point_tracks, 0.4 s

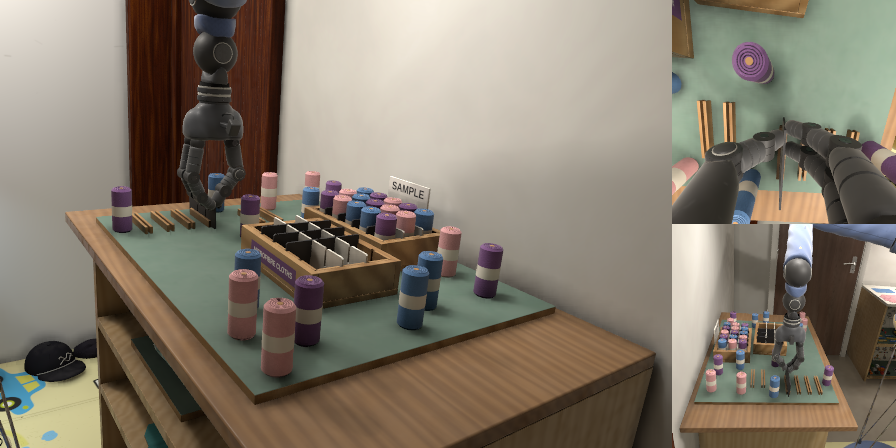R -235 -51 1071, -8 96 27, -82 9 -57, 0, tips 0 -10 177, 15 10 178, -15 10 178. Base. Camera 339, 8 -96 -28
0: (212.6, 132.7, 1.039)
1: (216.1, 195.9, 1.077)
2: (206.2, 196.6, 1.066)
3: (0.000, -0.010, 0.177)
4: (0.015, 0.010, 0.178)
5: (-0.015, 0.010, 0.178)
base: (0.000, 0.000, 0.000)

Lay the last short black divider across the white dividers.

0: (213.6, 113.9, 1.027)
1: (217.2, 178.3, 1.066)
2: (207.3, 179.0, 1.054)
3: (0.000, 0.010, 0.166)
4: (0.015, -0.005, 0.171)
5: (-0.015, -0.005, 0.171)
